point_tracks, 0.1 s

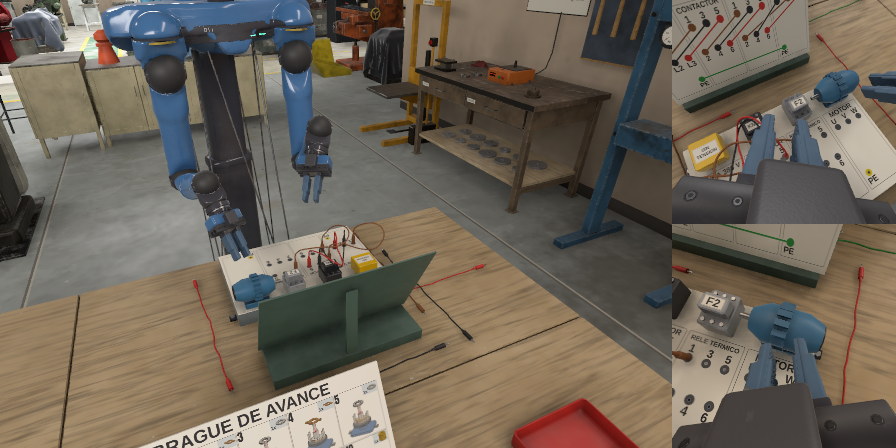R -263 83 1185, 46 88 -10, -65 27 -71, 21. L -72 -75 1219, -10 95 -30, -97 -2 24, 21. Base. Camera 846, -2 -86 -51
0: (220.8, 214.9, 1.197)
1: (245.8, 250.7, 1.200)
2: (233.7, 255.4, 1.171)
10: (314.5, 158.4, 1.254)
11: (303.0, 196.6, 1.223)
12: (316.6, 196.7, 1.214)
base: (0.000, 0.000, 0.000)

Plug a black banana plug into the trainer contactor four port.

0: (220.4, 215.1, 1.196)
1: (245.4, 251.0, 1.199)
2: (233.4, 255.7, 1.170)
10: (314.2, 158.5, 1.253)
11: (302.7, 196.7, 1.223)
12: (316.3, 196.9, 1.213)
base: (0.032, 0.009, -0.114)
